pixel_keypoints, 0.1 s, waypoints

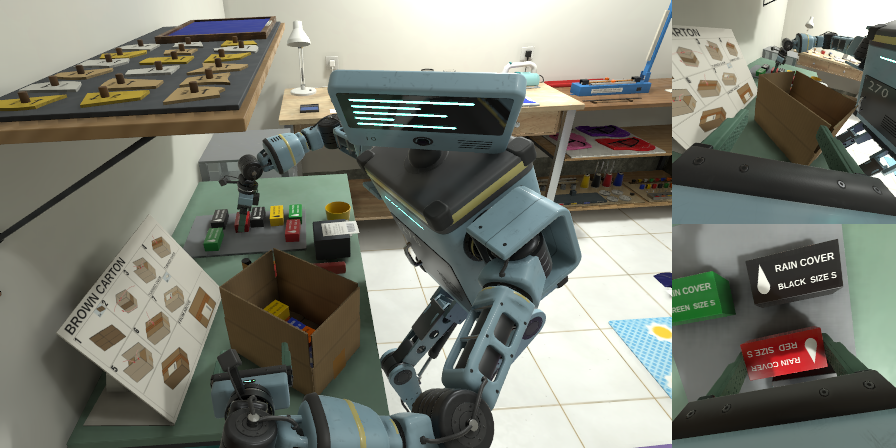R -332 -11 1547, -23 85 48, -10 -51 86, 94. L -142 228 757, -13 -28 95, 99 -10 11, 95. Base. Camera 802, -4 -86 -51

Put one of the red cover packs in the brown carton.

R410437487404494490407472485 L415763501451687500385701501 B500500500
